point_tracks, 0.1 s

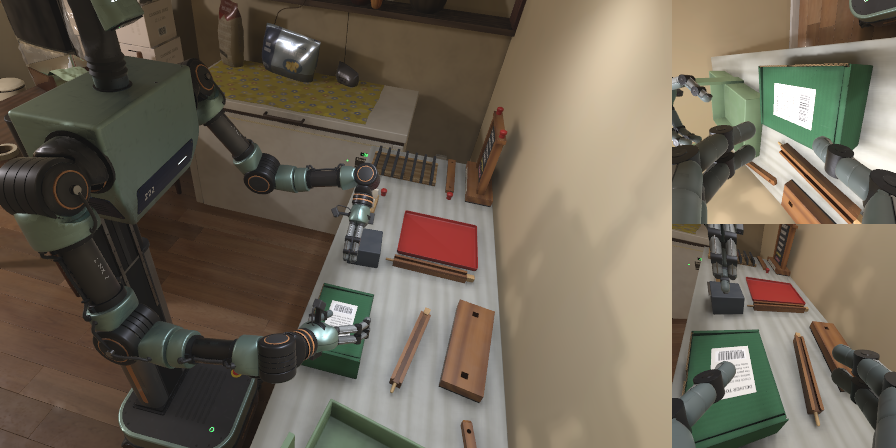R 24 224 926, 56 -10 82, 82 14 -55, 86, tips 0 -52 145, 12 51 147, -12 51 147. L 44 92 1121, -20 97 -13, 14 16 98, 50, tips 0 34 145, 12 -33 147, -12 -33 147. Base. Camera 1831, 8 -76 -65
0: (314.0, 336.1, 0.828)
1: (326.8, 313.1, 0.955)
2: (365.0, 325.5, 0.897)
3: (0.000, -0.052, 0.145)
4: (0.012, 0.051, 0.147)
5: (-0.012, 0.051, 0.147)
10: (358.8, 214.4, 1.136)
11: (351.8, 256.6, 1.155)
12: (349.2, 254.7, 1.086)
13: (0.000, 0.034, 0.145)
14: (0.012, -0.033, 0.147)
15: (-0.012, -0.033, 0.147)
base: (0.000, 0.000, 0.000)

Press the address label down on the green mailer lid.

done
